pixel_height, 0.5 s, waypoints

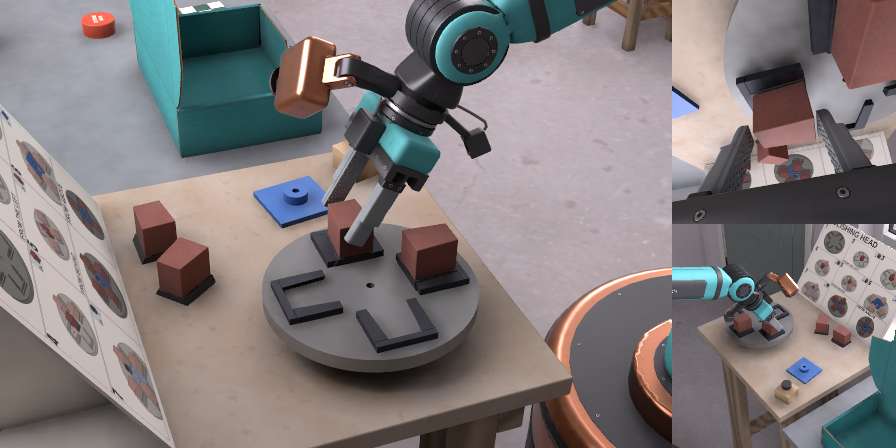R 17 635 899, -47 86 -18, 34 0 -94, 61. Camera 725, 1 58 81, 100 -1 0

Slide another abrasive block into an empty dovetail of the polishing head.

R309185124500531500500
